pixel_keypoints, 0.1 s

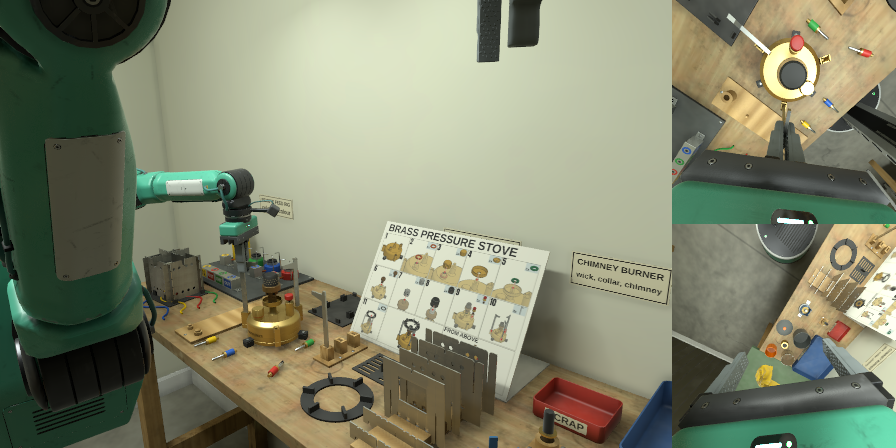R 144 -158 405, 4 97 23, 10 -24 97, 110. L -232 107 1175, 5 97 24, -30 24 -92, 4. Base. Camera 548, -4 -97 -23

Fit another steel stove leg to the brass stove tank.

L402496501406567504408563498 B500500500
